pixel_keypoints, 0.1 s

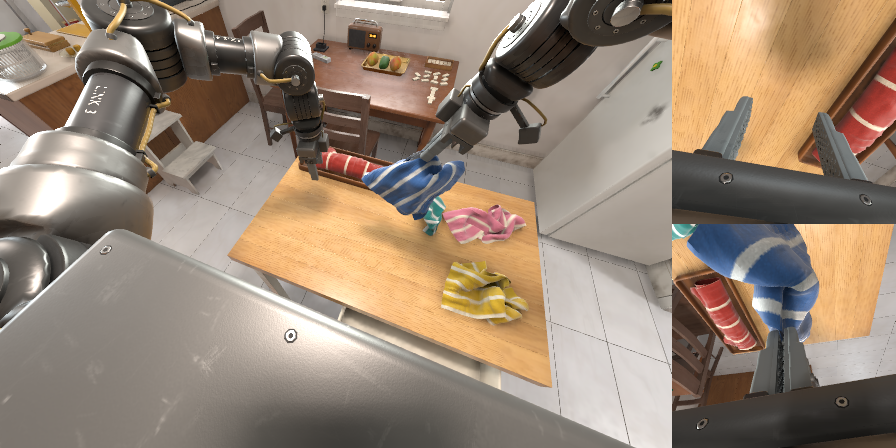R 186 -143 450, -28 33 90, -38 82 -42, 3. L -58 -170 678, 8 50 86, 16 -86 48, 57. Base. Camera 1520, 0 -54 -84

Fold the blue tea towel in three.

R642320498591388496590396502 L469361478485400472480426476 B500500500
